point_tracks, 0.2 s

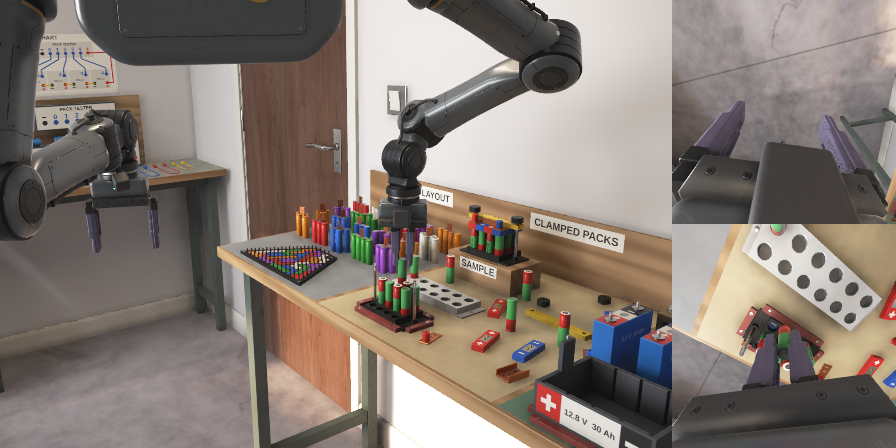R 138 71 1293, 2 96 27, 98 3 -18, 17. L -388 34 1166, 2 96 27, 98 -7 17, 94. Base. Camera 523, -2 -96 -27
0: (402.5, 201.0, 1.261)
1: (392.9, 257.3, 1.297)
2: (410.9, 258.1, 1.290)
10: (118.5, 177.9, 1.134)
11: (157.4, 239.3, 1.176)
12: (93.4, 243.7, 1.156)
base: (0.000, 0.000, 0.000)

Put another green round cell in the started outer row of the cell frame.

0: (399.6, 209.3, 1.249)
1: (391.8, 265.9, 1.284)
2: (406.0, 266.6, 1.279)
10: (118.4, 177.6, 1.134)
11: (157.3, 239.1, 1.176)
12: (93.3, 243.5, 1.156)
